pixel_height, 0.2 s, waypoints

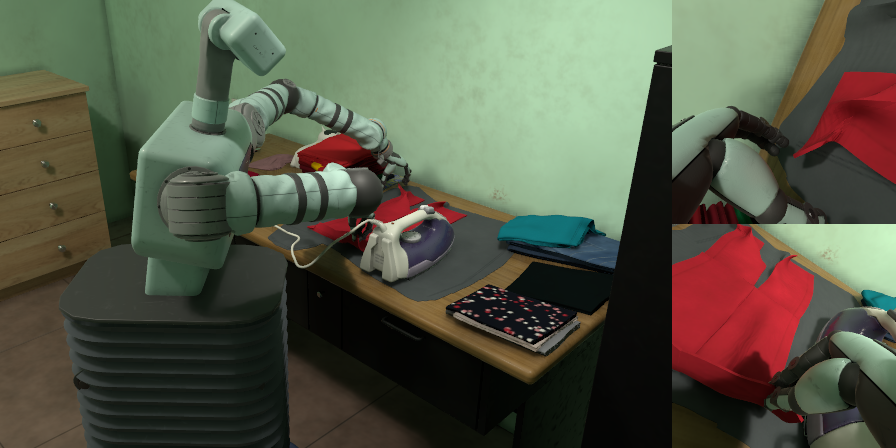R 46 736 1497, -16 98 15, 87 7 48, 0, tips 12 36 105, 19 44 106, 4 40 105. L 172 755 1901, -9 98 17, -90 -1 -44, 64, tips 13 -1 105, 17 -77 106, 3 -78 105. Camera 788, 0 42 91, 100 1 0

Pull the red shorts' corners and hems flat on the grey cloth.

R355236053500500500500t507544469i495468480m501488492 L396177052500497500499t500500500i500500500m500500500
